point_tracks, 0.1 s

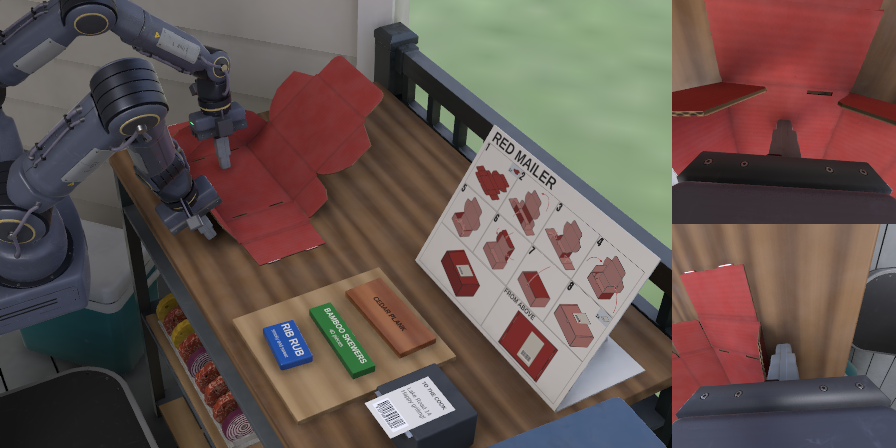R -247 14 1836, 28 52 81, -81 58 -9, 0. L -240 -134 2043, 8 86 50, 88 -30 37, 0. Base. Camera 2043, 1 -78 -62
0: (182.2, 196.8, 1.739)
1: (211.8, 227.4, 1.837)
2: (203.3, 233.4, 1.835)
10: (215.3, 109.5, 1.983)
11: (227.7, 159.6, 2.046)
12: (219.1, 162.2, 2.039)
base: (0.000, 0.000, 0.000)

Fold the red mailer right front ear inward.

0: (191.0, 193.3, 1.740)
1: (219.0, 224.6, 1.838)
2: (210.4, 230.5, 1.836)
10: (215.4, 116.4, 1.993)
11: (227.5, 166.3, 2.056)
12: (218.8, 168.8, 2.049)
